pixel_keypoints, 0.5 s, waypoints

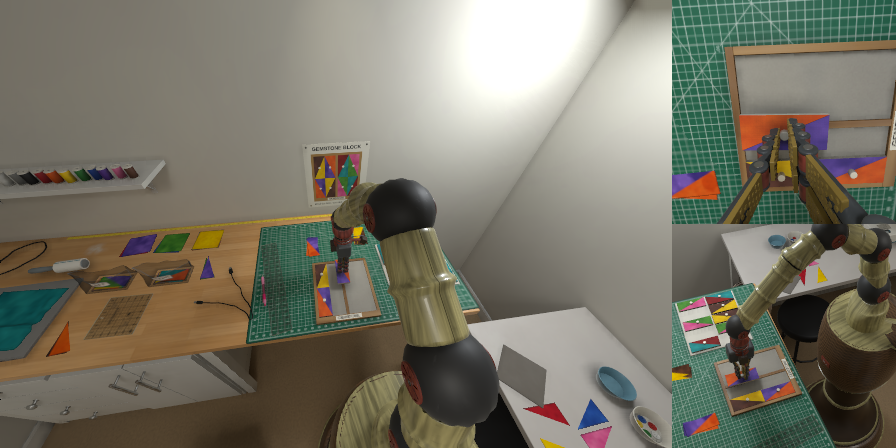R 27 186 957, 1 73 68, 14 67 -73, 10. Base. Camera 863, 0 -73 -69

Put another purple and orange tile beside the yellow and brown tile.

R497537505497562500497566509 B500500500
